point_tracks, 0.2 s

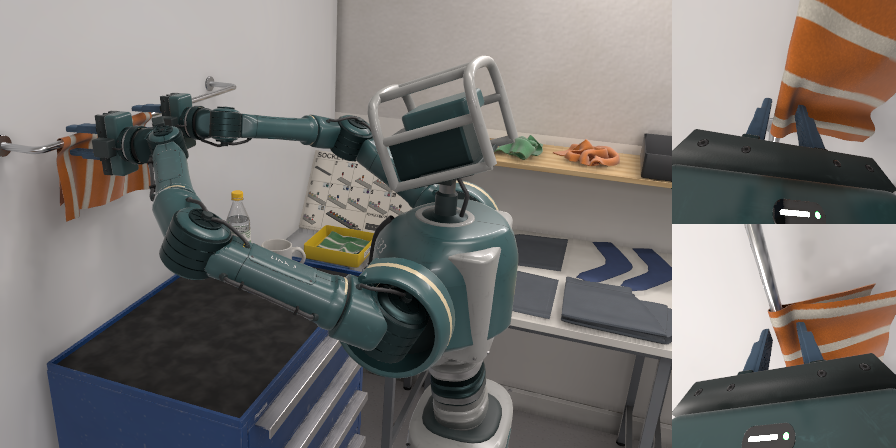R -416 -223 1448, -93 -11 36, 3 94 35, 35. L -490 -158 1285, -92 -11 37, 3 94 35, 34. Base. Camera 973, 2 -93 -37
0: (187.2, 121.3, 1.405)
1: (137.7, 105.3, 1.438)
2: (140.9, 130.9, 1.458)
10: (126.9, 143.3, 1.241)
11: (77.7, 153.1, 1.294)
12: (72.9, 125.2, 1.276)
base: (0.000, 0.000, 0.000)

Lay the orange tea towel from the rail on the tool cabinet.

0: (187.2, 120.4, 1.404)
1: (137.7, 105.1, 1.438)
2: (140.8, 129.3, 1.456)
10: (126.7, 142.8, 1.240)
11: (77.4, 151.8, 1.293)
12: (72.9, 125.4, 1.276)
